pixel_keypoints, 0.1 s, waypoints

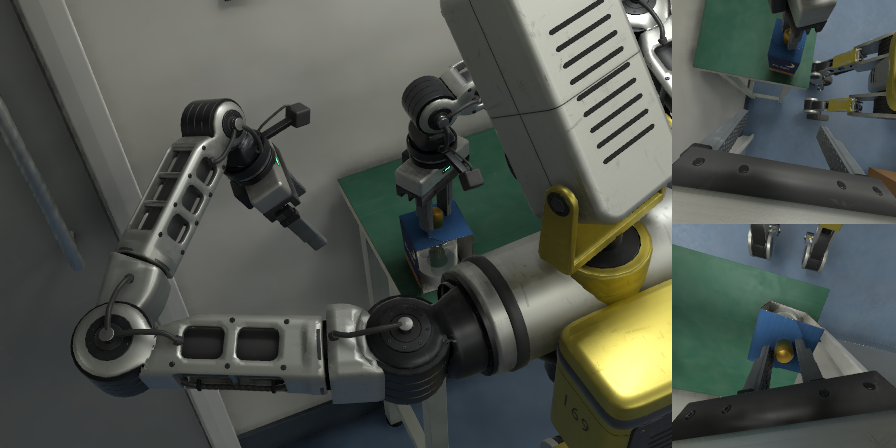R 149 -13 1249, 12 69 71, -67 58 -45, 32. L -42 -13 1142, 50 50 70, 29 66 -69, 96. Base. Camera 1024, -12 -69 -71

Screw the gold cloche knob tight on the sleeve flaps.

R595396501601472501595499500 L420412500482529499458443501 B500500500
